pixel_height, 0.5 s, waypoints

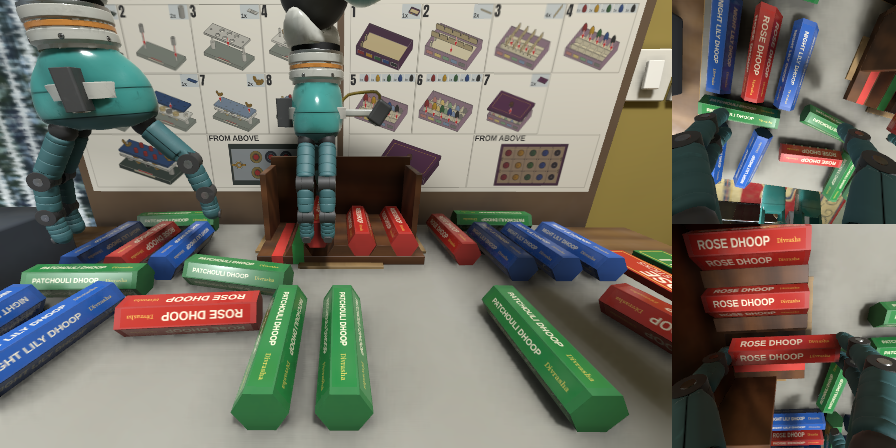R -20 118 366, 1 100 1, -1 1 -100, 110, tips 0 -64 146, 12 63 147, -12 63 148. L -202 99 291, 6 100 7, 97 -7 21, 120, tips 0 69 146, 12 -68 147, -12 -68 147. Base. Head 0 21. Camera 194, 0 35 94, 100 0 0

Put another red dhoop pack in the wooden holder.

R319208076500500500485t500511502i500492502m500493502 L076234078493523507499t500500500i500501500m500501500 B500500500 E500499
